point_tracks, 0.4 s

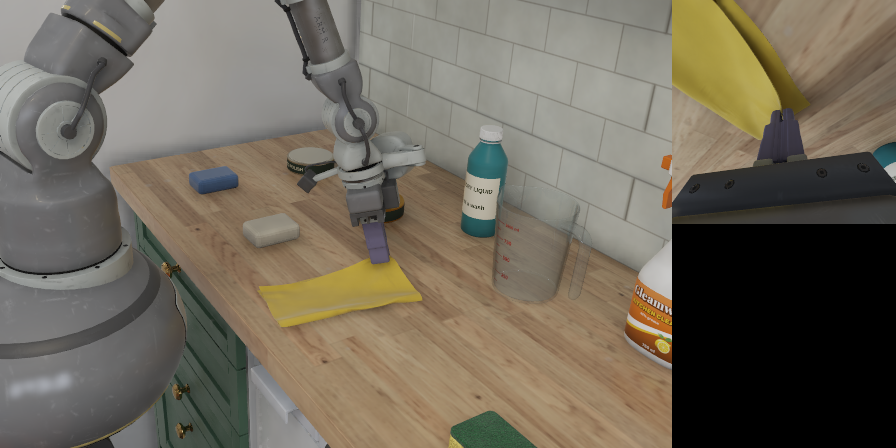R 67 46 1149, 21 89 41, 10 -43 90, 2. Camera 593, 3 -90 -44
0: (363.2, 181.7, 1.100)
1: (378.1, 255.9, 1.139)
2: (378.8, 249.2, 1.159)

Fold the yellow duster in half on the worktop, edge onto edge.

0: (362.1, 184.6, 1.111)
1: (377.2, 257.5, 1.151)
2: (377.8, 251.5, 1.169)
